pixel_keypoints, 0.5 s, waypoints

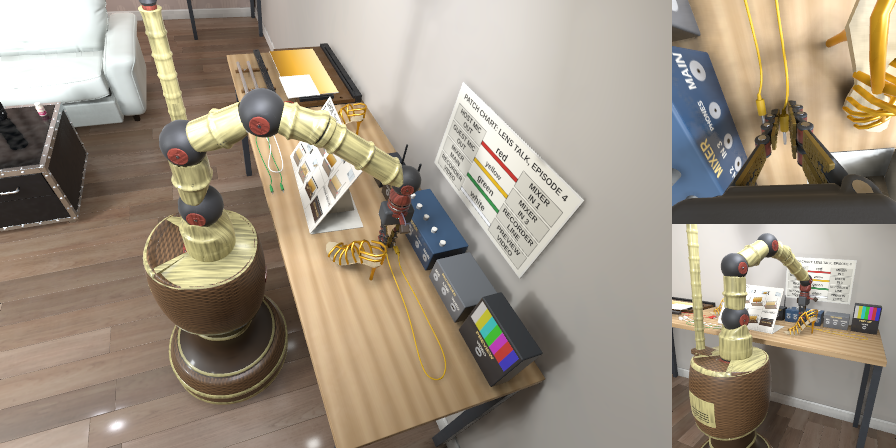R 166 62 1229, -9 65 75, -98 9 -19, 13. Base. Camera 1854, 8 -65 -75

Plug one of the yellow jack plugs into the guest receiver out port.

R540423588537461578531460585 B500500500
